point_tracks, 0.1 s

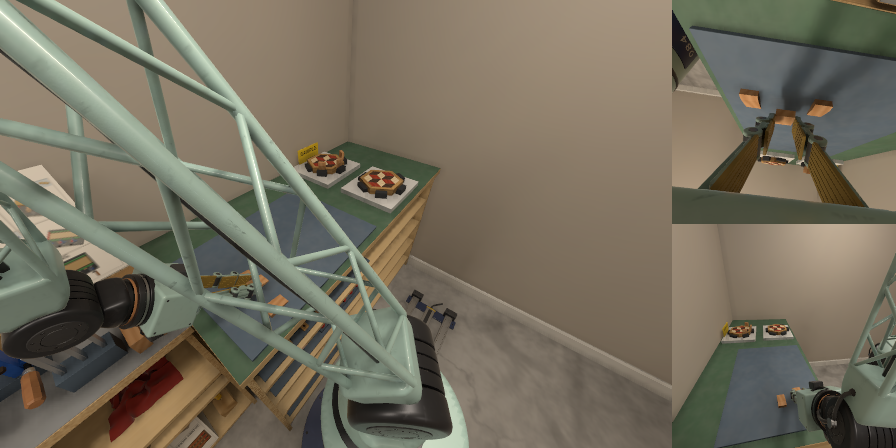R -243 165 611, 43 13 89, -80 -39 45, 34. Base. Head -52 41. Camera 601, 0 -75 -66
0: (204.0, 289.2, 0.504)
1: (252.3, 288.6, 0.599)
2: (239.8, 278.3, 0.623)
base: (0.000, 0.000, 0.000)
head: (-0.905, 0.716)

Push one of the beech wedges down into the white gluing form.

0: (205.9, 273.9, 0.496)
1: (251.8, 277.9, 0.593)
2: (241.6, 269.2, 0.613)
